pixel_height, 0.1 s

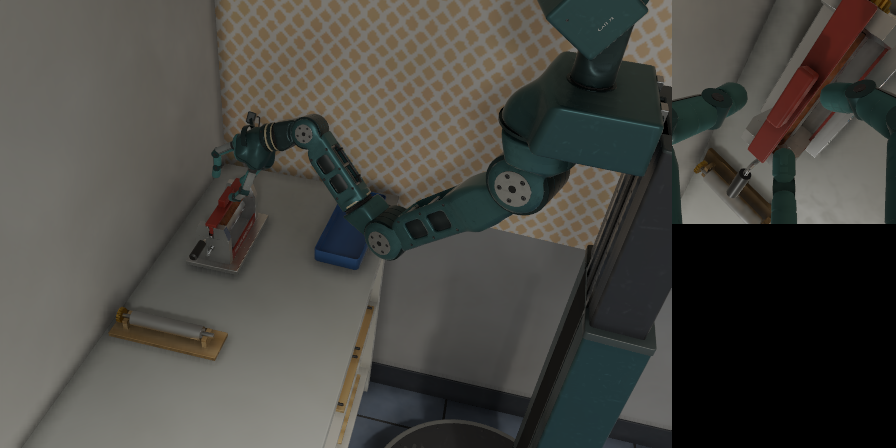R -191 848 1197, -48 87 12, 84 50 -22, 58, tips 0 -38 153, 32 19 152, -32 19 152. Base. Camera 1025, 3 62 78, 100 -5 0

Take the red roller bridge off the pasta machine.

R231192148500500496501t500500500i500500500m500500500 B500500500
